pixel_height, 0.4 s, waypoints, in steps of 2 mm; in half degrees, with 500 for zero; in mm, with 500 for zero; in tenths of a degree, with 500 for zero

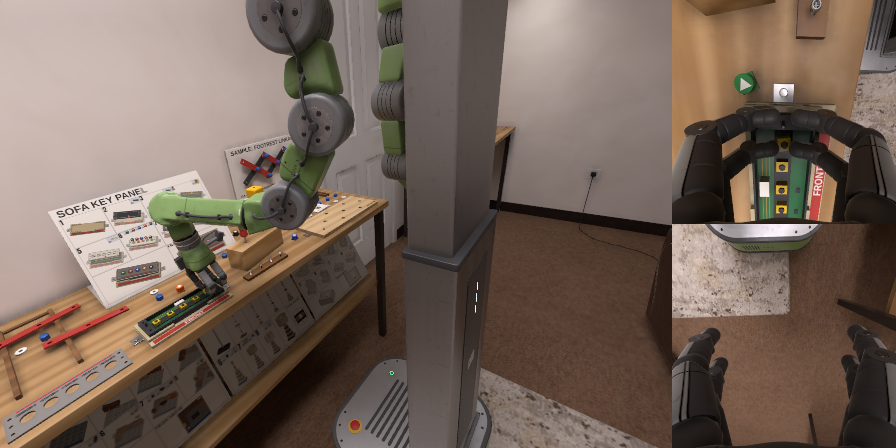R 379 640 1020, 1 100 0, -78 1 63, 126, tips 18 -74 147, 18 74 147, -18 74 147, -18 -74 147. L -389 485 685, 9 99 12, 79 0 -62, 9, tips 18 14 129, 18 -11 129, -18 -12 130, -18 13 130. Base. Camera 1330, -4 43 90, 100 9 0

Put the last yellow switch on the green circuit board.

R447251345500500500500i500500500m500500500r500500500 L211284424509500477499t500500500i500500500m500502499r500499499 B500500500
